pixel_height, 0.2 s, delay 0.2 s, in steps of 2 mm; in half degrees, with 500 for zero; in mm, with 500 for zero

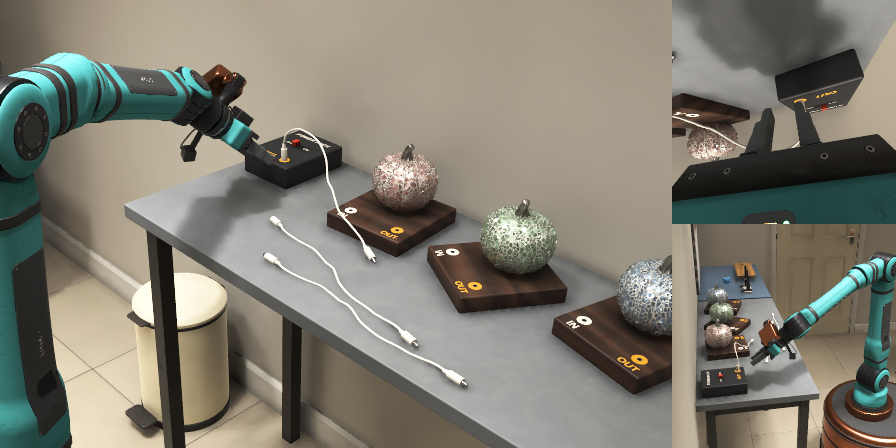R -121 689 1535, 61 68 41, -57 1 82, 28. Camera 1624, 2 48 88, 100 -3 0

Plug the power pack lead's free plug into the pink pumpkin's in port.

R271162471477462525500
